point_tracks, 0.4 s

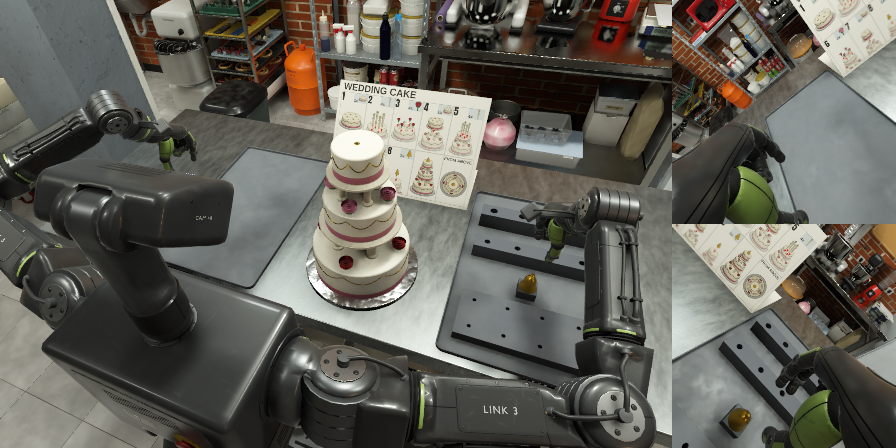R 422 43 843, 7 71 70, 14 -71 69, 44, tips 15 17 124, 24 76 125, 6 76 125, -10 40 66, -22 39 60. L -361 -140 998, 7 71 70, -39 66 -64, 39, tips 15 -10 124, 15 -83 125, 6 -44 74, -10 -40 66, -21 -39 60. Base. Camera 826, -7 -71 -70
0: (564.1, 199.9, 0.759)
1: (549.1, 256.7, 0.821)
2: (542.3, 233.0, 0.866)
3: (0.015, 0.017, 0.124)
4: (0.024, 0.076, 0.125)
5: (0.006, 0.076, 0.125)
6: (-0.010, 0.040, 0.066)
7: (-0.022, 0.039, 0.060)
10: (165.0, 119.4, 0.915)
11: (175.0, 171.4, 0.980)
12: (190.3, 157.2, 1.017)
13: (0.015, -0.010, 0.124)
14: (0.015, -0.083, 0.125)
15: (0.006, -0.044, 0.074)
16: (-0.010, -0.040, 0.066)
17: (-0.021, -0.039, 0.060)
base: (0.000, 0.000, 0.000)

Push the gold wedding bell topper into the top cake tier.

0: (553.7, 218.6, 0.799)
1: (540.3, 271.6, 0.860)
2: (533.9, 248.1, 0.905)
4: (0.024, 0.075, 0.125)
7: (-0.021, 0.039, 0.060)
10: (165.2, 119.4, 0.915)
11: (175.2, 171.4, 0.980)
12: (190.6, 157.1, 1.017)
14: (0.015, -0.084, 0.125)
